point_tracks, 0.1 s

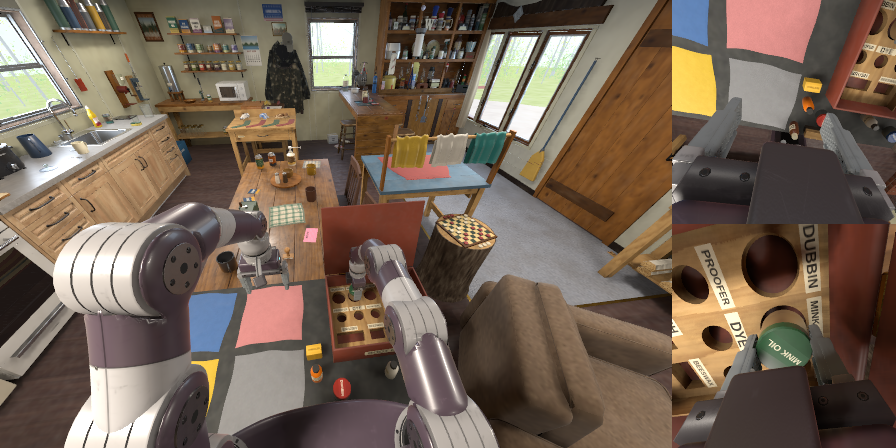R 85 288 964, -1 78 63, -12 -63 77, 56. L -194 176 639, 0 77 63, 99 -8 10, 94. Base. Camera 898, 0 -77 -63
0: (356.7, 272.2, 0.888)
1: (356.5, 297.7, 0.935)
2: (353.2, 282.6, 0.993)
10: (258.1, 255.9, 0.563)
11: (287.4, 282.3, 0.645)
12: (246.6, 286.7, 0.634)
base: (0.000, 0.000, 0.000)

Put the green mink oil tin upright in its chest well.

0: (356.6, 273.1, 0.892)
1: (356.3, 298.0, 0.940)
2: (353.2, 283.8, 0.995)
10: (258.0, 255.8, 0.564)
11: (287.4, 282.3, 0.645)
12: (246.6, 286.6, 0.634)
